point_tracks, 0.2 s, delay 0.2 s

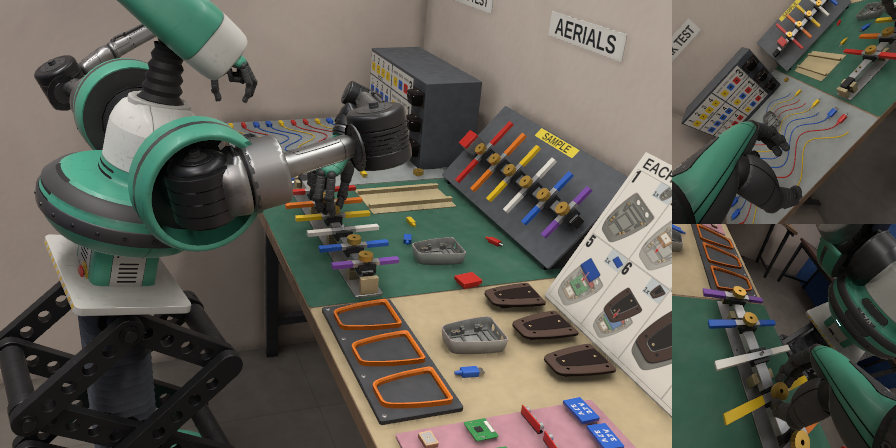R -3 -36 1485, -4 91 42, -57 33 -76, 21, tips 15 29 124, 24 65 125, 6 66 125, -10 40 66, -22 39 60. L -255 -313 1823, -4 90 43, -100 -1 -6, 50, tips 15 -14 125, 24 -79 125, 7 -80 125, -10 -40 66, -21 -39 59. Base. Camera 670, 4 -91 -42
0: (335.5, 148.0, 1.434)
1: (339.1, 202.0, 1.500)
2: (327.4, 208.4, 1.469)
3: (0.015, 0.029, 0.124)
4: (0.024, 0.065, 0.125)
5: (0.006, 0.066, 0.125)
6: (-0.010, 0.040, 0.066)
7: (-0.022, 0.039, 0.060)
10: (229.9, 45.9, 1.771)
11: (216.5, 94.8, 1.821)
12: (245.4, 95.5, 1.825)
13: (0.015, -0.014, 0.125)
14: (0.024, -0.079, 0.125)
15: (0.007, -0.080, 0.125)
16: (-0.010, -0.040, 0.066)
17: (-0.021, -0.039, 0.059)
base: (0.000, 0.000, 0.000)

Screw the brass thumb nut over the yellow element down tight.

0: (336.0, 148.5, 1.434)
1: (338.6, 204.9, 1.489)
2: (328.7, 206.3, 1.480)
3: (0.018, 0.058, 0.112)
4: (0.021, 0.051, 0.120)
5: (0.005, 0.050, 0.118)
6: (-0.010, 0.040, 0.061)
7: (-0.021, 0.040, 0.056)
10: (229.9, 46.1, 1.772)
11: (216.6, 95.0, 1.821)
12: (245.3, 95.6, 1.826)
17: (-0.021, -0.039, 0.060)
